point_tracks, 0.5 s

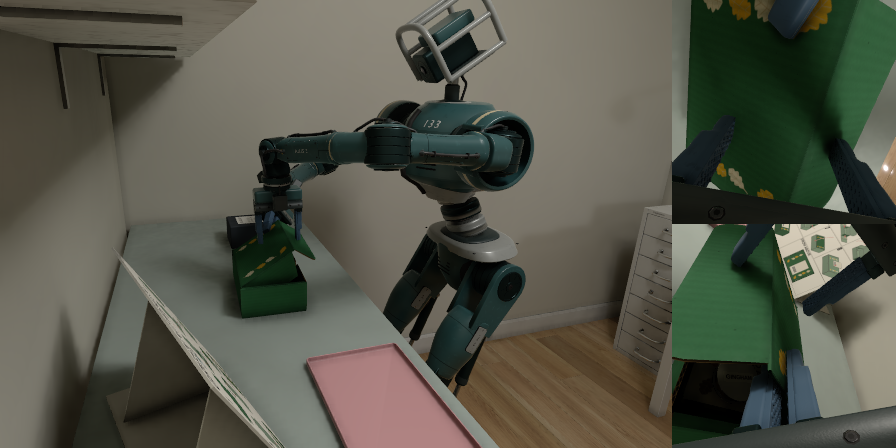R -176 18 1219, -7 62 -78, -54 -68 -50, 7. L -138 30 1136, 0 95 31, 96 -9 27, 80. Base. Camera 532, 2 -95 -30
0: (275.6, 202.9, 1.312)
1: (270.9, 233.5, 1.225)
2: (264.5, 226.5, 1.212)
10: (276.1, 187.5, 1.098)
11: (298.4, 233.4, 1.149)
12: (257.5, 237.6, 1.122)
base: (0.000, 0.000, 0.000)

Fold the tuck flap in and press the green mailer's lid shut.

0: (282.5, 210.7, 1.326)
1: (273.6, 237.9, 1.232)
2: (270.3, 231.9, 1.222)
10: (270.6, 205.4, 1.107)
11: (292.4, 250.6, 1.157)
12: (251.9, 254.7, 1.130)
